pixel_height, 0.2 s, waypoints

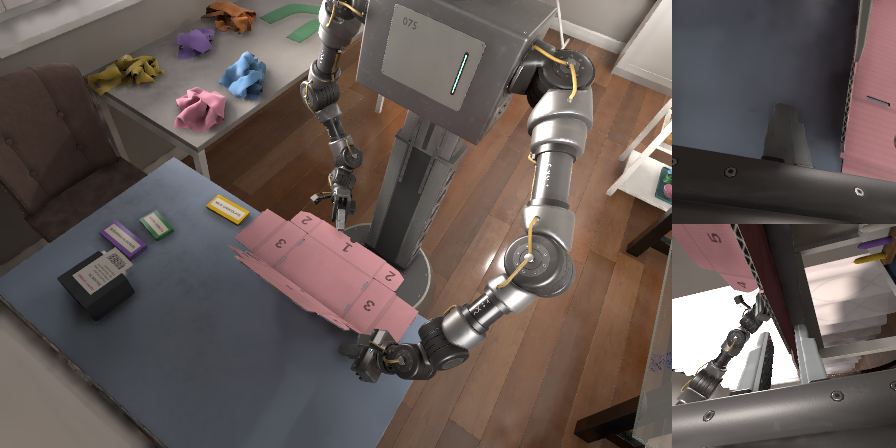R 118 1016 748, -3 -2 -100, -1 100 -2, 23. L 122 989 369, -61 71 35, 50 0 87, 0. Base. Camera 1016, 8 79 60, 99 -10 0

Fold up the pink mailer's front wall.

R339235001501500500499 L343349027 B500500500
